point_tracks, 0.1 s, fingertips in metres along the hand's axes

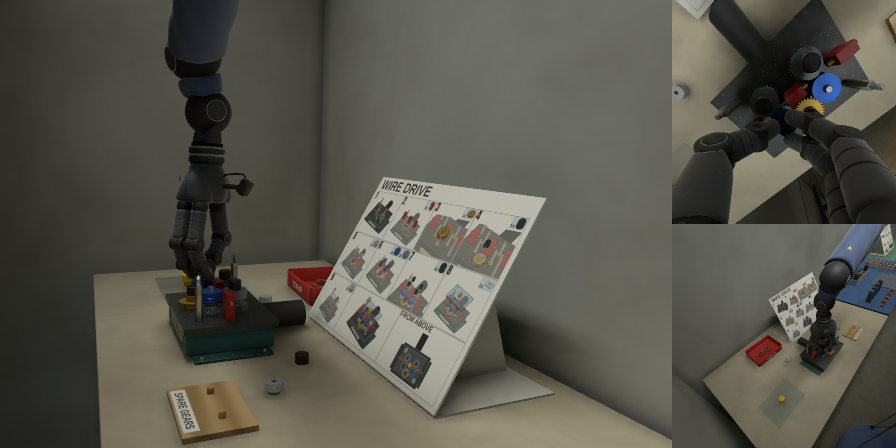R -228 74 955, -5 100 7, -36 5 -93, 4, tips 0 -17 176, 15 10 177, -15 10 177. Camera 323, 3 -99 -14
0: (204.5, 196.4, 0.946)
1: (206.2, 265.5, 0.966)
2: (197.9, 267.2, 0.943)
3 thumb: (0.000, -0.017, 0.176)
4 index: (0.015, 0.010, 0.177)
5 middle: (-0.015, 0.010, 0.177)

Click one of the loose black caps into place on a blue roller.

0: (204.2, 197.5, 0.946)
1: (206.4, 266.4, 0.968)
2: (196.9, 268.4, 0.942)
3 thumb: (0.000, -0.019, 0.176)
4 index: (0.015, 0.013, 0.177)
5 middle: (-0.015, 0.013, 0.177)
